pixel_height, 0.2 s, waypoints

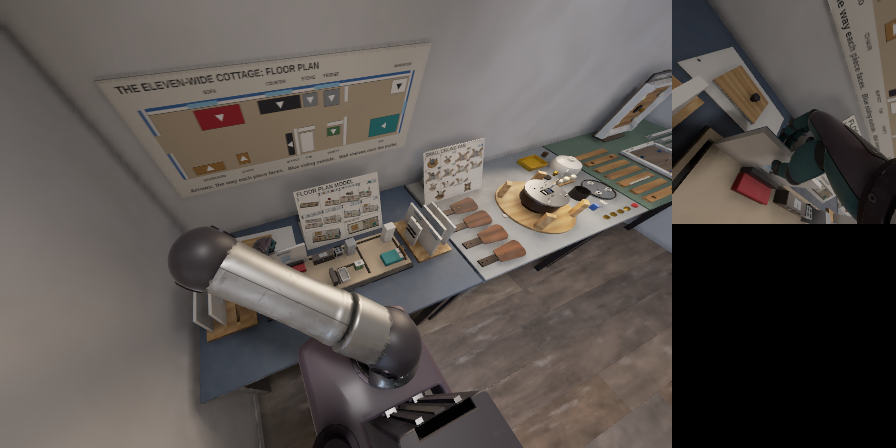R -266 801 474, 30 94 18, -36 -7 93, 25, tips 15 26 125, 23 66 125, 6 67 126, -10 40 66, -21 39 60. Base. Camera 943, 0 78 62, 100 0 0

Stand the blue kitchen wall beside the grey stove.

R269252157500500500498t500501500i501499500m500499500l500500500 B500500500
